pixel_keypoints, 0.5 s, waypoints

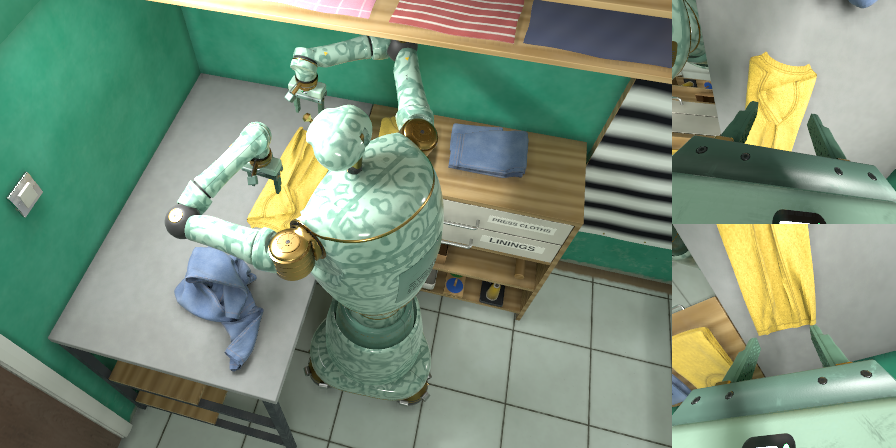R -87 -368 1798, 2 54 84, -93 -30 21, 70. L -209 -116 1647, 3 54 84, -93 -30 22, 70. Base. Camera 1501, -2 -54 -84

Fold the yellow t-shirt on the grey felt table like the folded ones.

R467321492479369490460352495 L420410514417437516436457511 B500500500
